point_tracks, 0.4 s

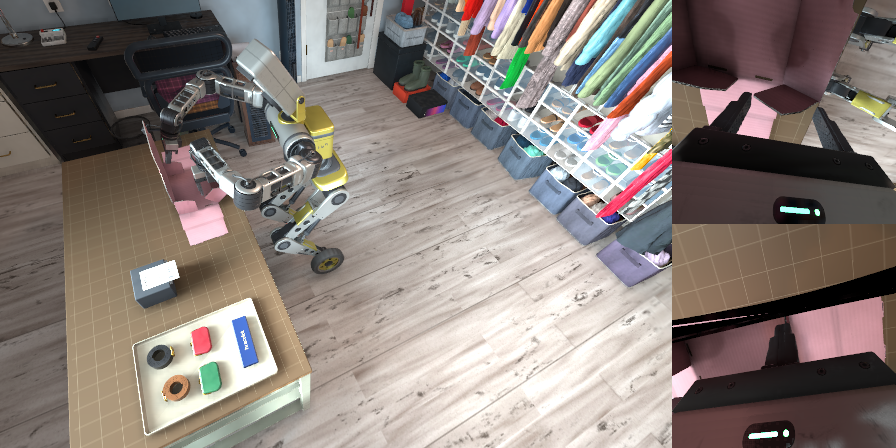R -721 -274 1422, -37 68 63, -46 -72 52, 0. L -493 -144 1338, -7 60 79, 89 -32 33, 86. Base. Camera 1104, 6 -60 -80
0: (168.6, 135.5, 1.346)
1: (167.6, 160.7, 1.417)
2: (166.7, 157.8, 1.427)
10: (206.2, 165.4, 1.243)
11: (226.2, 183.7, 1.356)
12: (199.8, 191.3, 1.321)
base: (0.000, 0.000, 0.000)

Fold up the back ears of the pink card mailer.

0: (168.9, 137.1, 1.353)
1: (168.1, 162.1, 1.424)
2: (167.2, 159.2, 1.435)
10: (197.0, 166.5, 1.229)
11: (218.3, 184.8, 1.342)
12: (191.4, 192.8, 1.307)
